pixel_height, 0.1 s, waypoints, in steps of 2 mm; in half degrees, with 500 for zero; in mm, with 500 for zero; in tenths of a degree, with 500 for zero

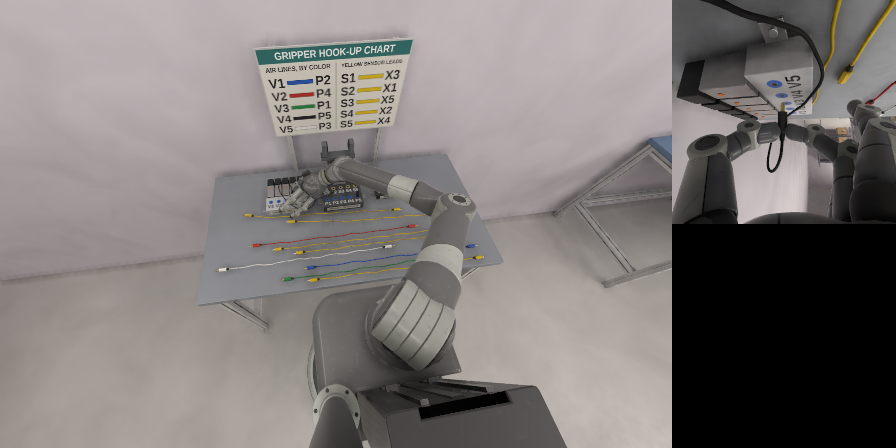R -184 825 648, -77 63 8, -12 -3 -99, 5, tips 0 -17 158, 30 91 177, 0 11 160, -30 101 175. Base. Camera 1763, 0 86 52, 100 0 0

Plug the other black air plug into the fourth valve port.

R292193467500500500495t500510494i500502499m500488493r500506496 B500500500
